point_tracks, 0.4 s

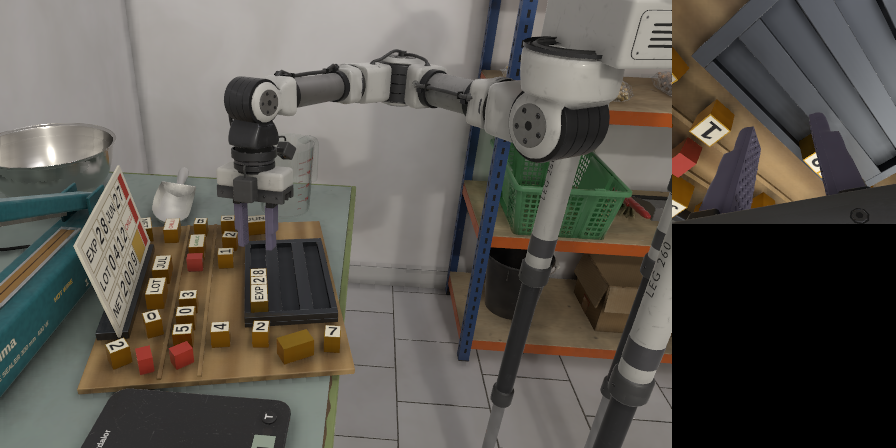R -128 25 893, -2 94 35, 95 12 -27, 38. Base. Camera 521, 3 -88 -47
0: (253.7, 166.9, 0.851)
1: (240.0, 236.4, 0.901)
2: (272.5, 241.0, 0.885)
base: (0.000, 0.000, 0.000)

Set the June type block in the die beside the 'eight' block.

0: (252.0, 145.8, 0.935)
1: (248.6, 204.0, 1.010)
2: (261.0, 216.0, 0.966)
